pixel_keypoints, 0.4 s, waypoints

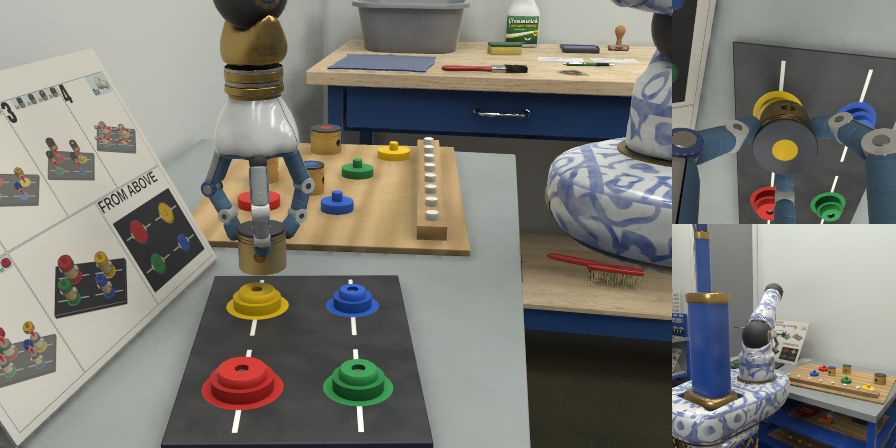R -81 9 874, 1 94 34, 92 13 -38, 46, tips 0 -31 146, 28 16 146, -26 16 146. Base. Camera 399, 0 -94 -34

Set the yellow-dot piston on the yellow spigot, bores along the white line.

R416362489399521485442531493t500513495i484490493m516491494 B500500500
